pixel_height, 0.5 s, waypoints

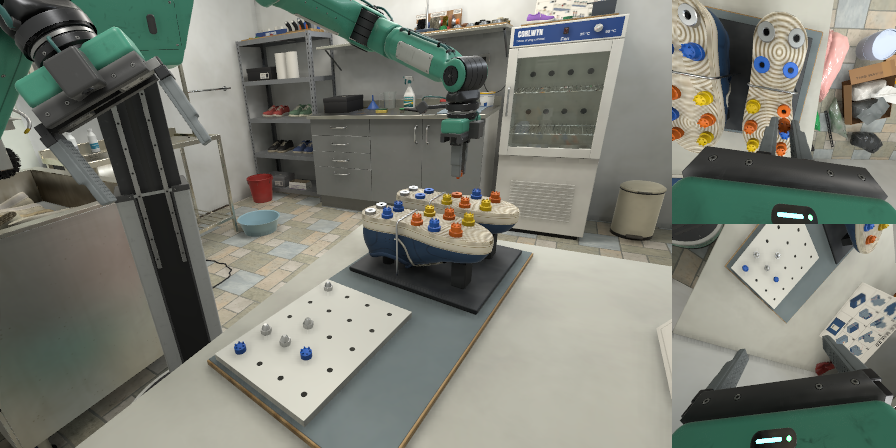R -204 74 384, 46 88 -10, 86 -42 30, 110. L 273 226 831, 0 100 0, 65 0 76, 17. Base. Camera 439, -3 38 92, 100 7 0

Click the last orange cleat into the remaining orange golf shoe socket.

R152162365 L457178191500500500483 B500500500
